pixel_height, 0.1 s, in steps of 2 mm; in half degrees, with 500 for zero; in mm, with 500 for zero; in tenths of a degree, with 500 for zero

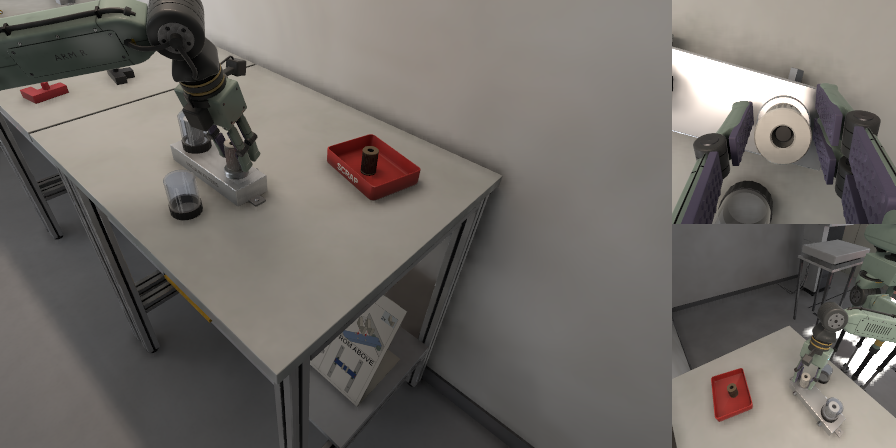R -156 398 635, 15 94 30, 89 0 -46, 44. Base. Camera 1326, 3 66 75, 100 -5 0

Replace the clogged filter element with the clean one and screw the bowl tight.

R234145470500500500506 B500500500
